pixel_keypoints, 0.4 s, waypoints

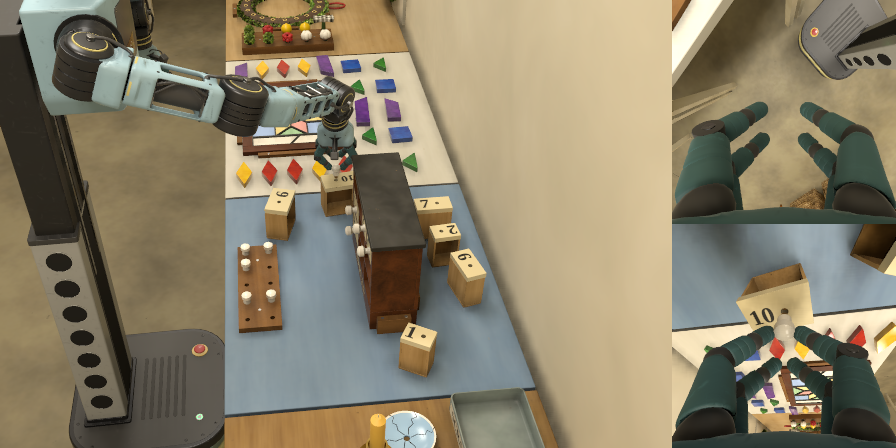R 1 -154 1867, 2 55 84, -100 0 2, 17, tips 19 -16 131, 19 17 131, -19 11 129, -19 -10 130. L -494 -355 2117, 8 81 59, -62 50 -60, 30, tips 19 23 131, 19 -23 131, -19 -23 131, -19 23 131. Base. Camera 1215, 0 -77 -64

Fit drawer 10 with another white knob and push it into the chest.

R498361506504410506495410506t500504499i500494498m500501500r500500500 L307241500309309499325296501t500500500i500500500m500500500r500500500
